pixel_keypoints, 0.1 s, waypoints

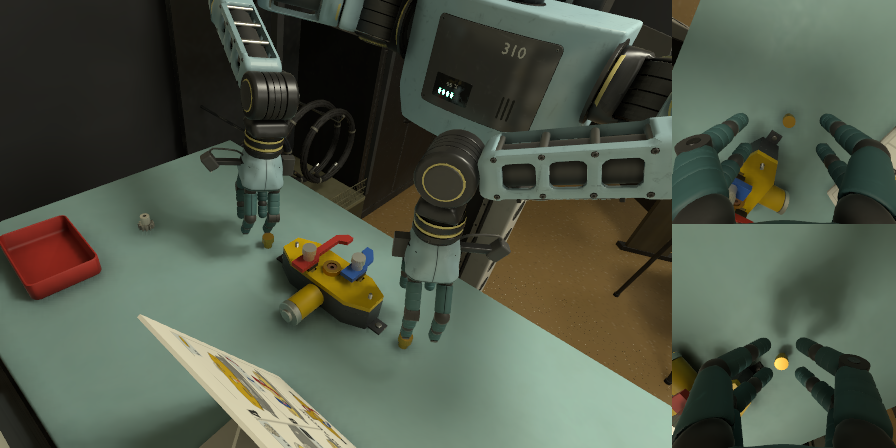R -141 -9 725, -21 79 58, -32 -62 72, 25, tips 19 -21 131, 19 20 130, -19 20 131, -19 -21 130. L 117 113 588, -3 79 62, -11 61 -78, 74, tips 19 45 131, 19 -45 131, -19 -45 131, -19 45 131. Base. Camera 524, 12 -78 -62

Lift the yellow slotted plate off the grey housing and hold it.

R420380483423489482406467474t500500500i500501501m500501501r500499501 L582480489559623486575553489t500500500i500500500m500500500r500500500 B500500500
